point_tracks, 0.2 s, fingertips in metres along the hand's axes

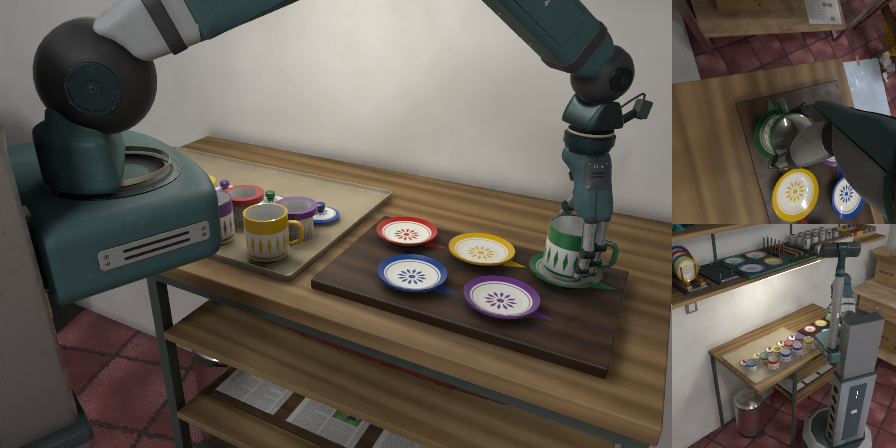R 360 0 874, -3 46 89, 4 89 -45, 88, tips 12 27 127, 24 128 112, 4 132 117. Base. Camera 484, 0 -90 -44
0: (604.8, 182.3, 0.768)
1: (561.8, 192.5, 0.899)
2: (578.0, 255.1, 0.850)
3 thumb: (0.012, 0.027, 0.127)
4 index: (0.024, 0.128, 0.112)
5 middle: (0.004, 0.132, 0.117)
base: (0.000, 0.000, 0.000)

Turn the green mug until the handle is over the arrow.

0: (608.4, 168.7, 0.758)
1: (563.7, 178.7, 0.891)
2: (581.8, 246.1, 0.839)
3 thumb: (0.015, -0.003, 0.123)
4 index: (0.022, 0.136, 0.102)
5 middle: (0.004, 0.138, 0.107)
